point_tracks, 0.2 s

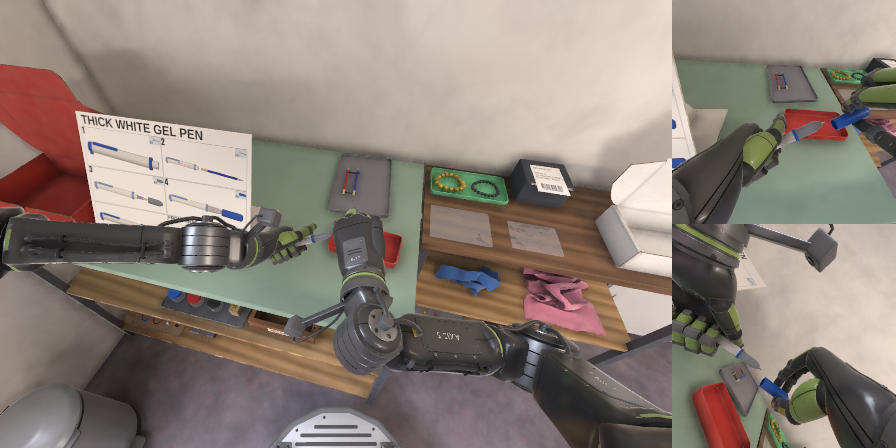R 41 18 518, 25 -10 96, -29 -96 -3, 10, tips 16 33 125, 24 59 126, 7 58 125, -10 43 56, -22 41 51. L -56 83 574, 61 63 48, -2 62 -78, 0, tips 54 -100 78, 23 -46 56, 5 -44 53, -12 -43 52, -29 -45 52. Base. Head 0 49. Camera 570, 0 -66 -76
0: (342.8, 244.1, 0.402)
1: (359.4, 240.5, 0.518)
2: (354.7, 224.8, 0.517)
3: (0.016, 0.033, 0.125)
4: (0.024, 0.059, 0.126)
5: (0.007, 0.058, 0.125)
6: (-0.010, 0.043, 0.056)
7: (-0.022, 0.041, 0.051)
10: (265.1, 227.4, 0.516)
11: (307.5, 267.2, 0.566)
12: (308.4, 260.1, 0.582)
13: (0.054, -0.100, 0.078)
14: (0.023, -0.046, 0.056)
15: (0.005, -0.044, 0.053)
16: (-0.012, -0.043, 0.052)
17: (-0.029, -0.045, 0.052)
base: (0.000, 0.000, 0.000)
head: (-0.001, 0.854)

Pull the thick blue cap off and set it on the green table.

0: (348.1, 243.1, 0.410)
1: (359.4, 244.8, 0.527)
2: (355.8, 234.7, 0.529)
3: (0.016, 0.049, 0.120)
4: (0.022, 0.051, 0.123)
5: (0.006, 0.049, 0.120)
6: (-0.011, 0.042, 0.056)
10: (265.2, 227.4, 0.516)
11: (307.5, 267.3, 0.566)
12: (308.5, 260.1, 0.582)
13: (0.055, -0.100, 0.078)
14: (0.023, -0.047, 0.055)
15: (0.005, -0.046, 0.053)
16: (-0.013, -0.044, 0.050)
head: (-0.002, 0.853)
